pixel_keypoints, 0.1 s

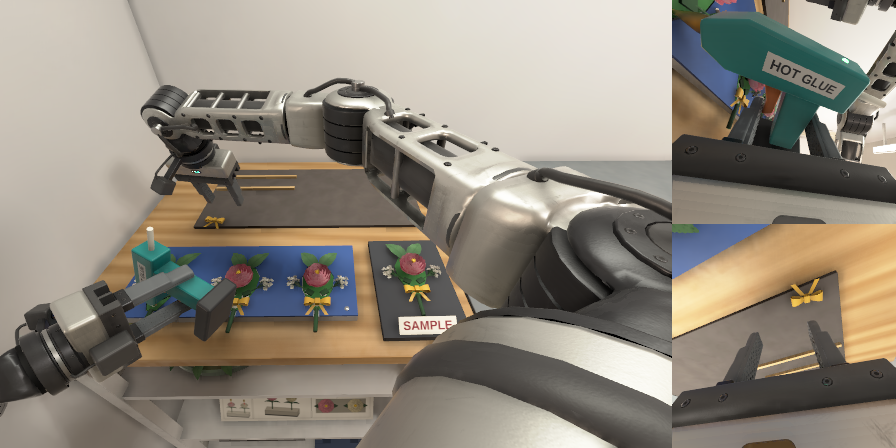R -240 -56 597, 5 54 84, -99 -10 12, 57. L -212 92 390, 62 -36 70, 20 -79 -59, 51. Base. Head -46 40. Camera 1278, 0 -76 -64

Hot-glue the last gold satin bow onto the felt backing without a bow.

R343399503390460507357455507 L240681498346572501352618495 B500500500
